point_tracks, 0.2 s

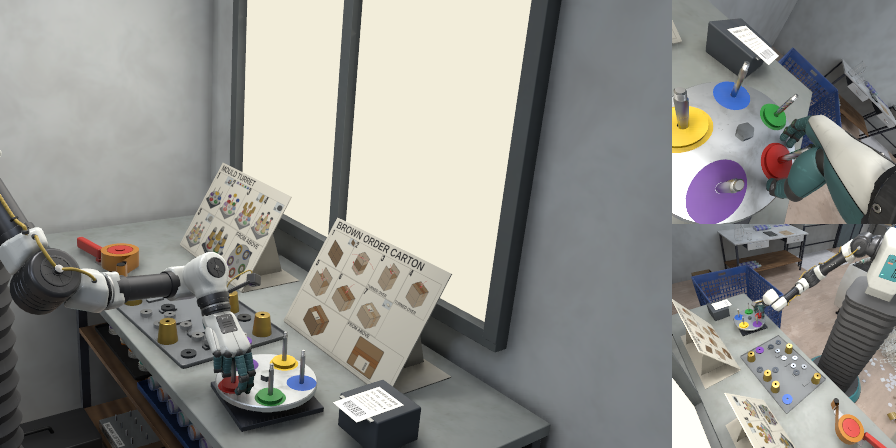R -205 313 1442, -7 95 31, 57 29 -76, 59, tips 15 10 124, 23 86 125, 6 82 125, -10 40 63, -22 40 57. Base. Camera 827, 7 -95 -31
0: (234.9, 324.3, 1.405)
1: (224.3, 369.4, 1.472)
2: (242.5, 387.4, 1.412)
3: (0.015, 0.010, 0.124)
4: (0.023, 0.086, 0.125)
5: (0.006, 0.082, 0.125)
6: (-0.010, 0.040, 0.063)
7: (-0.022, 0.040, 0.057)
base: (0.000, 0.000, 0.000)

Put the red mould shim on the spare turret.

0: (235.0, 324.4, 1.405)
1: (224.6, 369.7, 1.471)
2: (242.3, 387.2, 1.413)
3: (0.015, 0.011, 0.124)
4: (0.023, 0.083, 0.125)
5: (0.006, 0.083, 0.126)
6: (-0.010, 0.040, 0.065)
7: (-0.022, 0.041, 0.057)
